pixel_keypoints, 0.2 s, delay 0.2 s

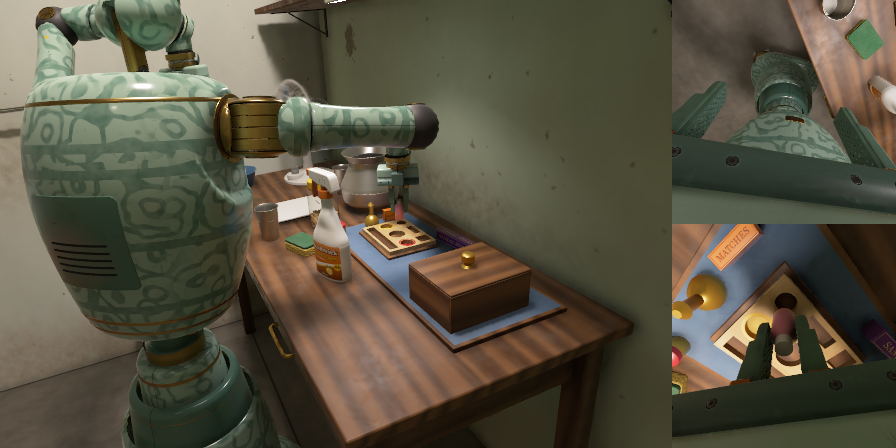R 178 -47 1295, 9 92 39, 98 -1 -18, 24. L -358 -268 1156, 9 92 39, 95 4 -32, 110. Base. Camera 560, -9 -92 -39

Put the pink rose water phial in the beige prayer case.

R560417504555479504568478505 L347265500
